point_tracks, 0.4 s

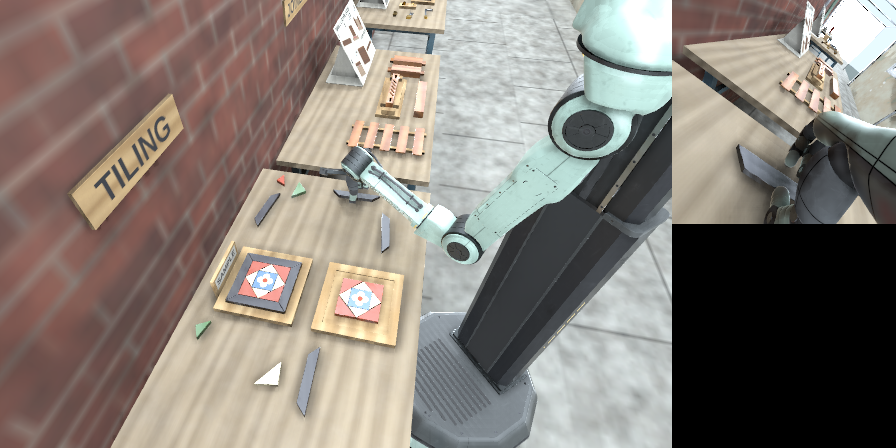R 65 -100 1286, 0 67 74, 22 -72 66, 17, tips 22 31 128, 23 82 130, 8 52 90, -13 48 80. Base. Camera 894, 0 -68 -74
0: (356.1, 164.5, 1.197)
1: (353.4, 196.6, 1.273)
2: (355.5, 189.1, 1.298)
3: (0.022, 0.031, 0.128)
4: (0.023, 0.082, 0.130)
5: (0.008, 0.052, 0.090)
6: (-0.013, 0.048, 0.080)
base: (0.000, 0.000, 0.000)

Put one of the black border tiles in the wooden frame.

0: (356.0, 166.8, 1.204)
1: (353.3, 198.5, 1.280)
2: (355.5, 191.1, 1.305)
5: (0.007, 0.052, 0.089)
